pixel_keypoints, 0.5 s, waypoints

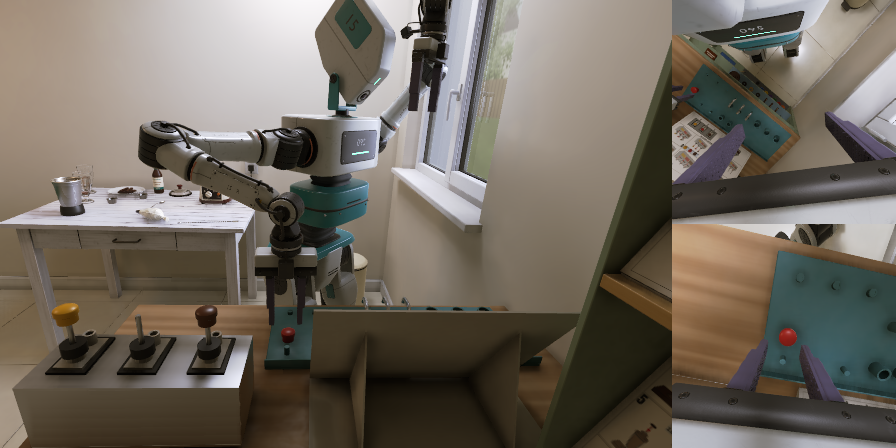R -114 214 783, -5 94 33, 99 1 13, 51. L 246 -330 968, -5 94 33, 58 -24 78, 128. Base. Camera 539, 5 -94 -33

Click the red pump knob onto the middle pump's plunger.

R453572519437642519468640519 L592255500 B500500500
